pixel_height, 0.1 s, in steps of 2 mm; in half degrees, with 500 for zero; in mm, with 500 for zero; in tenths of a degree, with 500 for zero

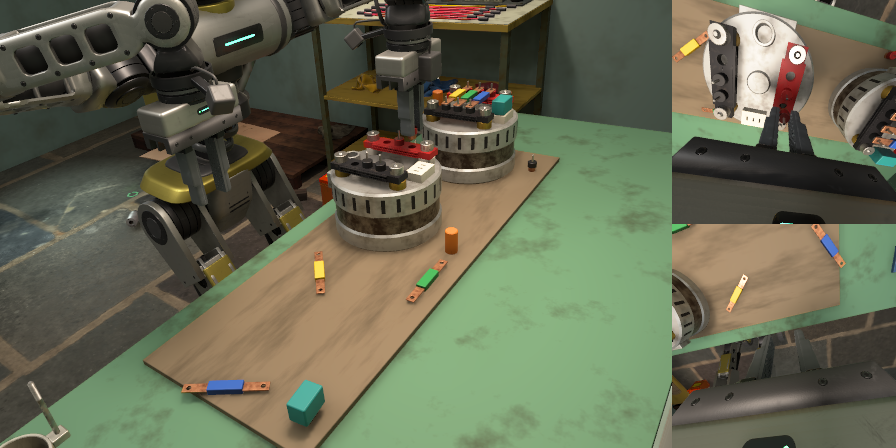R -191 306 621, 0 100 0, -60 0 -80, 30. L 85 327 820, 0 100 0, 61 0 80, 14. Base. Camera 1338, -5 52 85, 99 10 0

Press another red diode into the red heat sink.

R210187516 L410129502500500500486
